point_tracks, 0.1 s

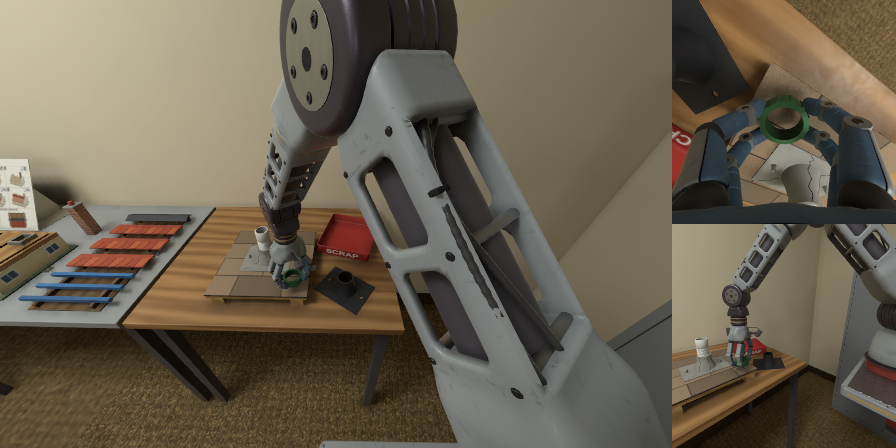R -129 156 667, 0 80 60, -85 32 -43, 38, tips 19 -26 146, 18 27 146, -18 27 146, -18 -27 146. Base. Camera 1406, 0 -80 -60
0: (286.4, 245.4, 0.595)
1: (300.4, 271.3, 0.679)
2: (282.4, 279.4, 0.655)
3: (0.019, -0.026, 0.146)
4: (0.018, 0.027, 0.146)
5: (-0.018, 0.027, 0.146)
6: (-0.018, -0.027, 0.146)
base: (0.000, 0.000, 0.000)

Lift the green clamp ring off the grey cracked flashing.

0: (287.2, 249.9, 0.605)
1: (298.6, 275.9, 0.686)
2: (285.6, 281.9, 0.668)
3: (0.018, -0.009, 0.140)
4: (0.019, 0.002, 0.136)
5: (-0.018, 0.002, 0.137)
6: (-0.018, -0.002, 0.137)
